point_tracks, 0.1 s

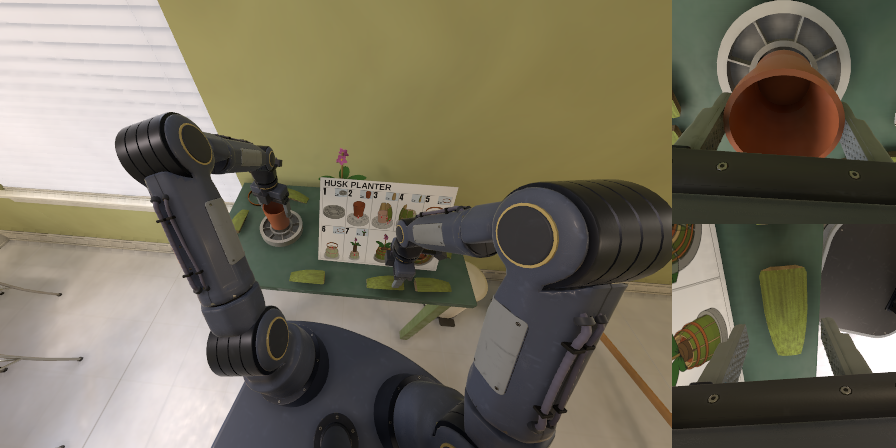R 182 154 696, 0 61 80, -5 79 -61, 63. L -216 -51 808, 0 60 80, 94 28 -21, 87. Base. Camera 736, 0 -61 -80
0: (403.2, 253.1, 0.600)
1: (392.4, 260.4, 0.721)
2: (395.2, 285.4, 0.670)
10: (267.1, 184.3, 0.712)
11: (288.4, 212.9, 0.796)
12: (262.4, 205.1, 0.819)
base: (0.000, 0.000, 0.000)

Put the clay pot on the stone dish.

0: (403.3, 254.6, 0.603)
1: (392.4, 261.6, 0.723)
2: (395.1, 286.5, 0.673)
10: (267.0, 184.2, 0.711)
11: (287.4, 212.5, 0.796)
12: (263.3, 205.3, 0.818)
